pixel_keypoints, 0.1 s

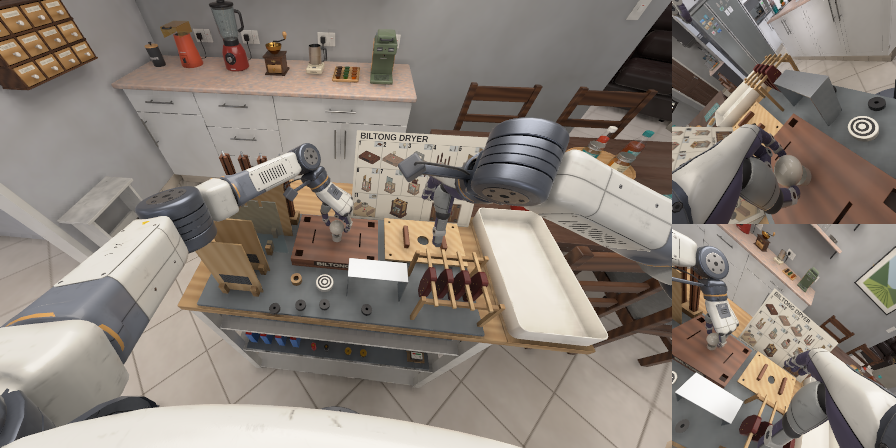R 185 -16 479, 0 65 76, 11 -76 64, 96, tips 15 -12 123, 21 106 124, 4 106 125, -13 107 122, -28 104 102. L 3 6 754, -1 65 76, -91 -31 26, 28, tips 14 -18 125, 15 -76 126, 6 -45 62, -10 -42 56, -22 -42 51. Base. Head 6 50. Camera 691, 0 -65 -76

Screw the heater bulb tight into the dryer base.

R618408499t500500500i500500500m500500500r500500500l500500500 L500459500490503491509502509t500504500i500497500m500500500r500501501l500500500 B500500500
